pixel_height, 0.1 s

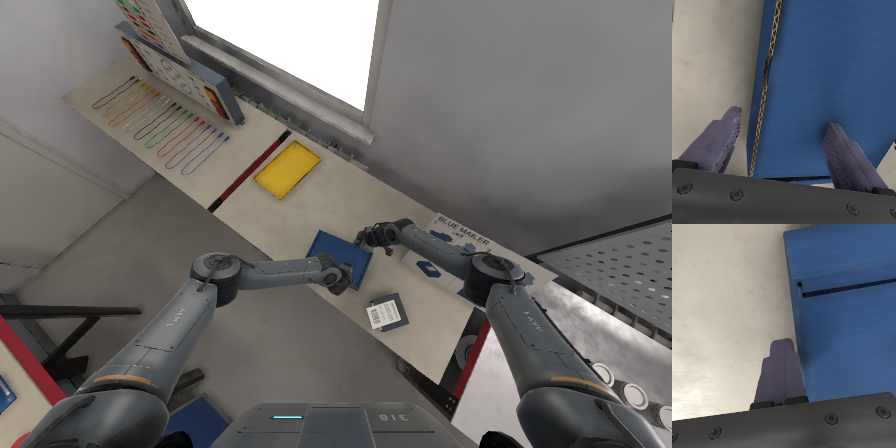R 93 935 278, -37 91 15, -38 0 -92, 0. L 34 926 132, 13 97 21, 38 -25 89, 83. Base. Head 0 69. Camera 1005, 0 93 36, 100 0 0

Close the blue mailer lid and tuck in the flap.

R361240090502501498500 L343275099499501500499 B500500500
